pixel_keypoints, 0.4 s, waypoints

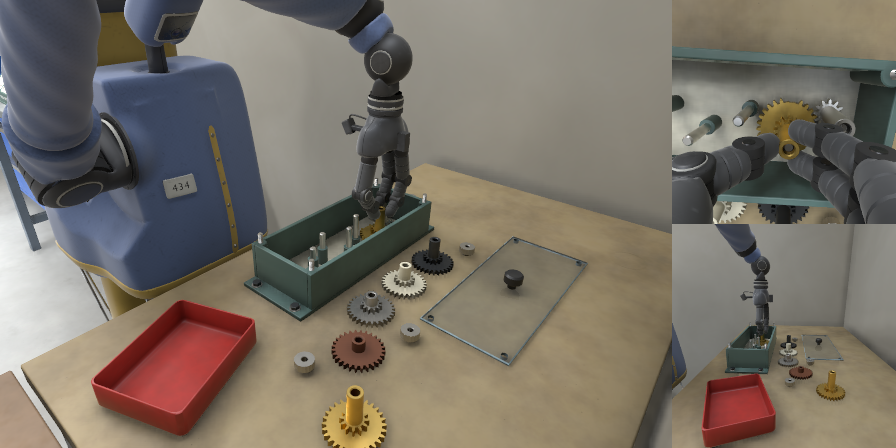R 80 -31 862, -1 88 48, 67 -35 66, 6, tips 0 -15 176, 15 13 178, -15 15 178. Base. Camera 1283, 0 -88 -48

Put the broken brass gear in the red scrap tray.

R546377497539472499546467495t500511495i500492497m500492497 B500500500
